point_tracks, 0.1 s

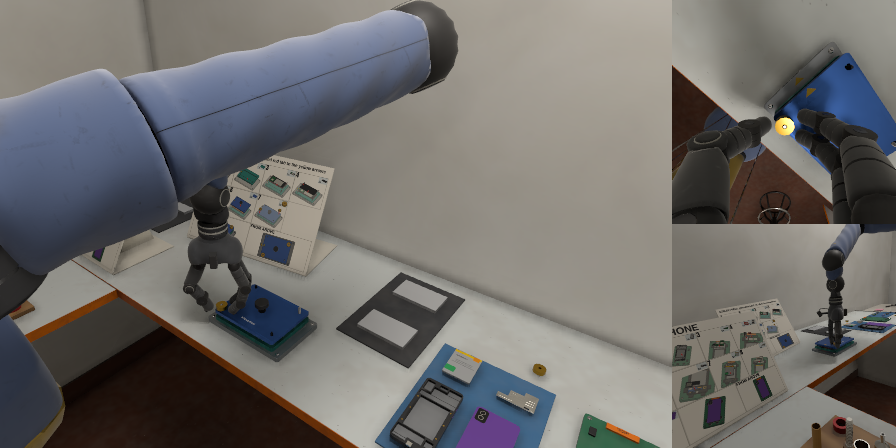R -258 175 998, -3 88 47, 99 -4 14, 32, tips 0 -28 176, 15 27 178, -15 26 178. Base. Camera 695, 4 -88 -47
0: (215.1, 255.8, 0.942)
1: (208.0, 301.9, 0.995)
2: (231.9, 300.4, 1.002)
3: (0.000, -0.028, 0.176)
4: (0.015, 0.027, 0.178)
5: (-0.015, 0.026, 0.178)
base: (0.000, 0.000, 0.000)

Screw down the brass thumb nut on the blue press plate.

0: (214.9, 255.8, 0.941)
1: (209.8, 301.7, 0.995)
2: (229.8, 300.6, 1.001)
3: (0.000, -0.024, 0.176)
4: (0.015, 0.022, 0.178)
5: (-0.015, 0.021, 0.178)
